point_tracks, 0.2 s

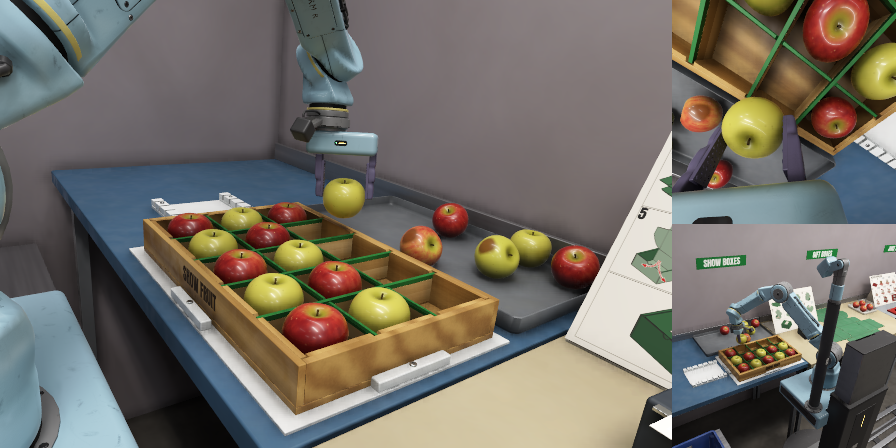R -18 -55 781, -5 99 15, -99 -7 11, 63. Base. Camera 299, 8 -95 -30
0: (326.8, 107.6, 0.763)
1: (349.9, 189.0, 0.776)
2: (296.4, 185.8, 0.786)
base: (0.000, 0.000, 0.000)

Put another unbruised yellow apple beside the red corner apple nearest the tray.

0: (308.3, 119.7, 0.765)
1: (326.5, 201.9, 0.773)
2: (275.5, 196.2, 0.783)
